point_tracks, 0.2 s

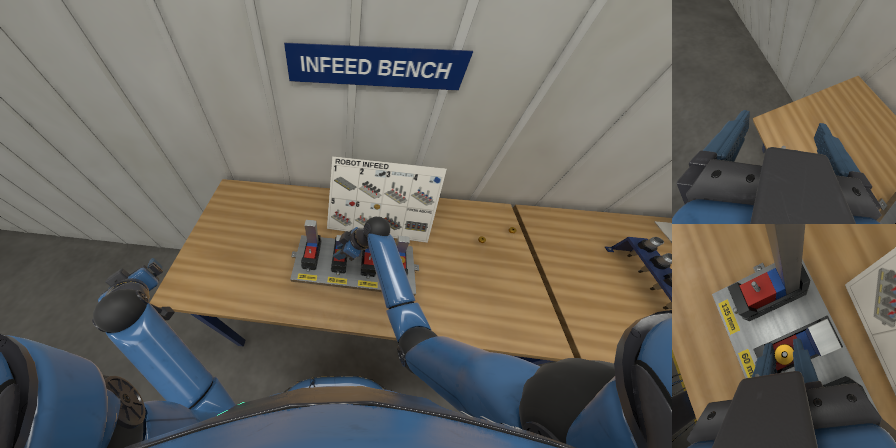R 14 101 884, -47 38 80, 37 -73 57, 27. L -517 137 632, -56 -9 82, 68 -61 40, 94. Base. Camera 851, 0 -61 -80
0: (356.7, 240.2, 0.789)
1: (336.5, 256.4, 0.871)
2: (341.1, 246.0, 0.898)
10: (128.4, 291.2, 0.534)
11: (156.0, 261.4, 0.655)
12: (111.1, 292.3, 0.609)
base: (0.000, 0.000, 0.000)

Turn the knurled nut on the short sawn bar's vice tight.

0: (354.7, 243.3, 0.780)
1: (337.2, 253.0, 0.879)
2: (340.3, 249.1, 0.889)
10: (128.1, 291.5, 0.533)
11: (155.7, 261.7, 0.654)
12: (110.9, 292.6, 0.609)
